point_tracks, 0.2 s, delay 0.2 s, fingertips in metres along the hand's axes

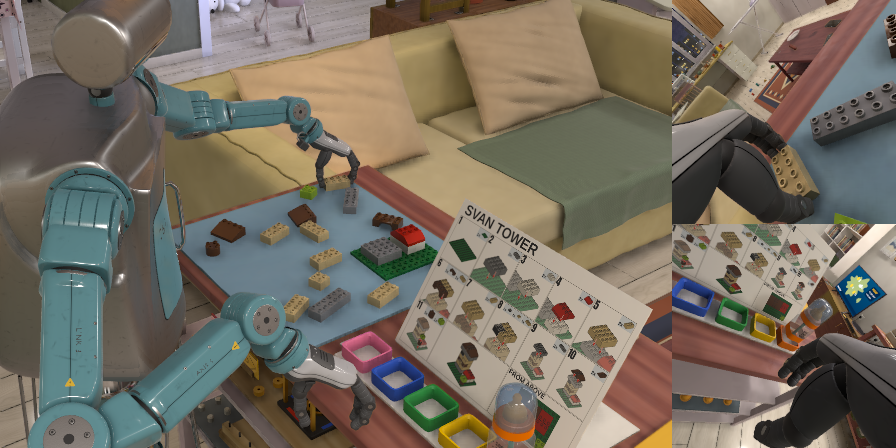R -8 282 1317, -1 87 50, 100 -4 7, 57, tips 15 10 124, 21 83 125, 4 83 125. L 0 -107 2230, 0 86 51, -95 16 -28, 57, tips 15 -11 124, 21 -83 125, 4 -84 125. Base. Camera 1852, 1 -87 -50
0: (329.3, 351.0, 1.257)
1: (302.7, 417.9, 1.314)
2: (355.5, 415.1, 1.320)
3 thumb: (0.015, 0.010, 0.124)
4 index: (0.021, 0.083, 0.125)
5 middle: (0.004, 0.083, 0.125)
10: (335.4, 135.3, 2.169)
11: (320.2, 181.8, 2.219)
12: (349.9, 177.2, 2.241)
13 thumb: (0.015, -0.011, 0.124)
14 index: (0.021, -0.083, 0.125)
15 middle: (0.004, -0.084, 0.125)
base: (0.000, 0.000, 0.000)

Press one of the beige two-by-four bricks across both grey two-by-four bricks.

0: (329.2, 351.1, 1.257)
1: (302.6, 418.0, 1.314)
2: (355.5, 415.2, 1.320)
10: (335.4, 133.4, 2.166)
11: (323.0, 179.6, 2.218)
12: (347.2, 175.9, 2.236)
13 thumb: (0.016, -0.033, 0.121)
14 index: (0.021, -0.067, 0.123)
15 middle: (0.004, -0.075, 0.124)
